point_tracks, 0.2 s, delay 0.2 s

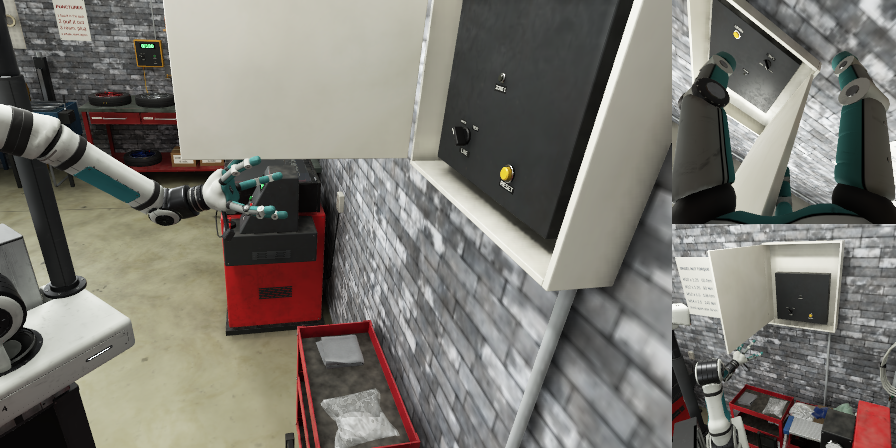R -149 -96 951, 97 -23 -11, -10 -74 66, 158, tips 0 -90 146, 85 -28 147, 53 73 147, -53 73 147, -85 -28 146. Camera 1823, 5 -89 -44
0: (218.3, 192.7, 0.964)
1: (268.3, 208.9, 0.892)
2: (268.7, 154.9, 1.010)
3: (0.000, -0.090, 0.146)
4: (0.085, -0.028, 0.147)
5: (0.053, 0.073, 0.147)
6: (-0.053, 0.073, 0.147)
7: (-0.085, -0.028, 0.146)

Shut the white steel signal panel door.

0: (220.1, 203.6, 0.919)
1: (271.1, 228.6, 0.849)
2: (273.9, 162.2, 0.949)
3: (0.000, -0.090, 0.147)
4: (0.085, -0.027, 0.147)
5: (0.053, 0.072, 0.147)
